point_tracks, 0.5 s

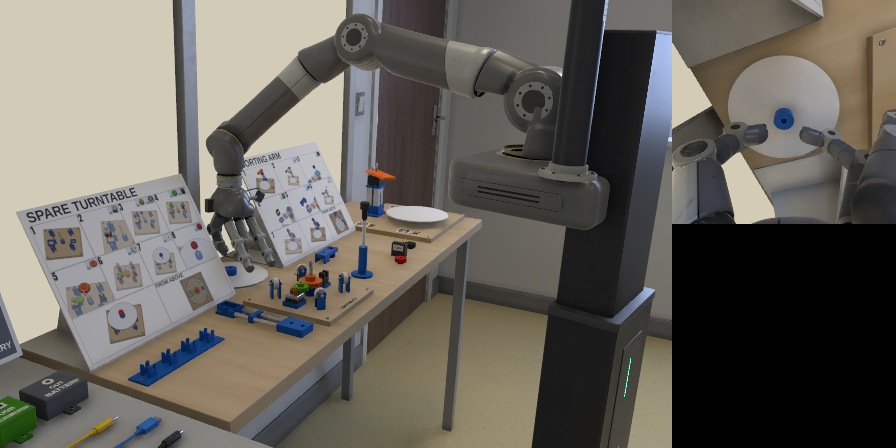R -258 79 1590, -3 96 26, 67 21 -71, 38, tips 0 -32 158, 30 124 157, 0 30 160, -30 124 157. Base. Camera 1356, 3 -96 -27
0: (228.8, 207.7, 1.558)
1: (223.1, 252.3, 1.610)
2: (236.3, 258.2, 1.569)
3: (0.000, -0.032, 0.158)
4: (0.030, 0.124, 0.157)
5: (0.000, 0.030, 0.160)
6: (-0.030, 0.124, 0.157)
base: (0.000, 0.000, 0.000)

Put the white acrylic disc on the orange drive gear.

0: (229.3, 218.5, 1.563)
1: (223.6, 262.7, 1.616)
2: (236.8, 268.8, 1.575)
3: (0.000, -0.031, 0.158)
4: (0.030, 0.125, 0.157)
5: (0.000, 0.029, 0.160)
